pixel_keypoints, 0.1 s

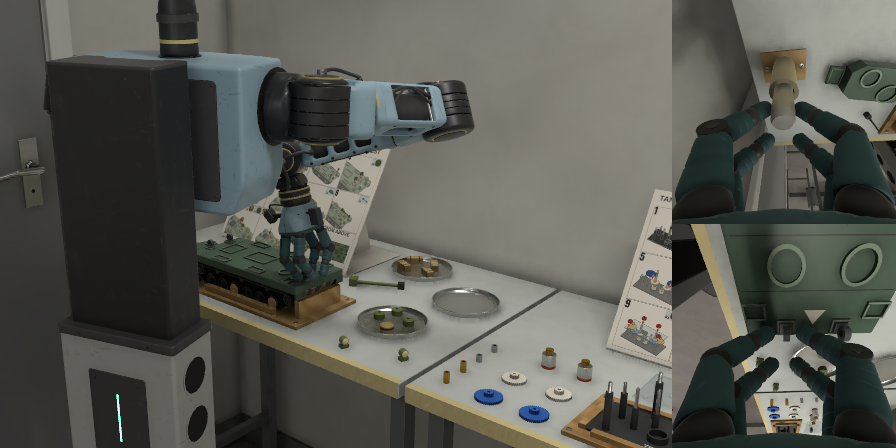R -48 91 1602, 19 97 16, 66 -25 71, 19, tips 18 -16 131, 19 19 131, -19 14 131, -19 -13 131. L -384 -59 2014, -19 97 13, 68 22 -69, 19, tips 19 17 131, 19 -19 131, -19 -17 131, -19 17 131. Base. Camera 1449, 0 -95 -30

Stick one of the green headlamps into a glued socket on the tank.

R468466490474563489488556485t500500500i500497500m500501500r500499500 L347388500342463503337460497t500495497i500510496m500508497r500492497 B500500500
